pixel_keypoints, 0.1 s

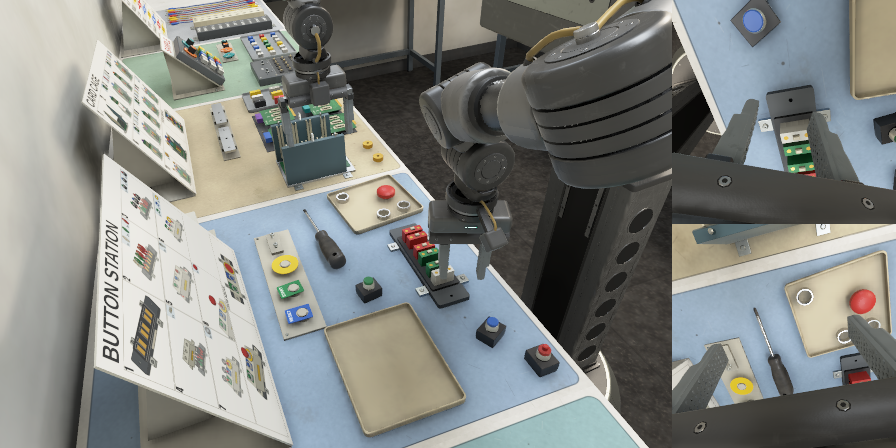R -32 -179 944, 8 78 62, 95 -25 20, 110. L 198 72 752, 7 78 62, -99 0 12, 46. Base. Camera 617, -8 -78 -62

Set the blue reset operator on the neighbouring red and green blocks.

R476275499451374499514353499 L655506445624587466666609436 B500500500
